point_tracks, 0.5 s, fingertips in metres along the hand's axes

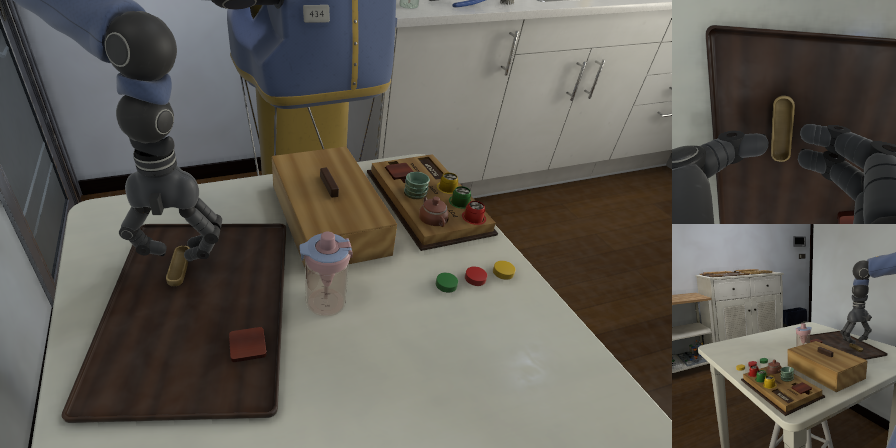R -281 51 867, -3 78 63, 100 -1 6, 33, tips 0 -29 158, 15 27 160, -15 27 160. Camera 636, 3 -78 -62
0: (163.3, 196.4, 0.792)
1: (160.7, 251.8, 0.866)
2: (191.2, 251.4, 0.869)
3 thumb: (0.000, -0.029, 0.158)
4 index: (0.015, 0.027, 0.160)
5 middle: (-0.015, 0.027, 0.160)

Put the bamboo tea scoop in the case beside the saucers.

0: (164.3, 201.9, 0.800)
1: (161.7, 256.7, 0.873)
2: (192.1, 256.5, 0.875)
